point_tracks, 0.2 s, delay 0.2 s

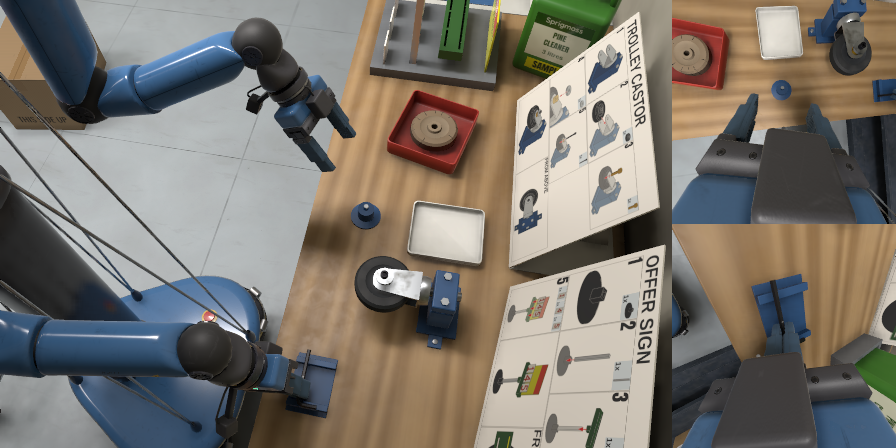R -61 273 929, 54 45 72, 83 -12 -55, 5. L 0 -132 971, 53 63 57, -45 78 -43, 70. Base. Camera 962, -3 -50 -87
0: (251.8, 368.6, 0.843)
1: (292.2, 387.0, 0.936)
2: (304.4, 387.7, 0.922)
10: (295.6, 94.8, 0.903)
11: (323.2, 166.1, 0.952)
12: (346.6, 128.8, 0.991)
base: (0.000, 0.000, 0.000)

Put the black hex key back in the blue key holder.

0: (251.5, 368.5, 0.843)
1: (289.7, 386.9, 0.938)
2: (306.6, 387.8, 0.919)
10: (295.7, 94.9, 0.903)
11: (323.3, 166.2, 0.952)
12: (346.7, 128.8, 0.991)
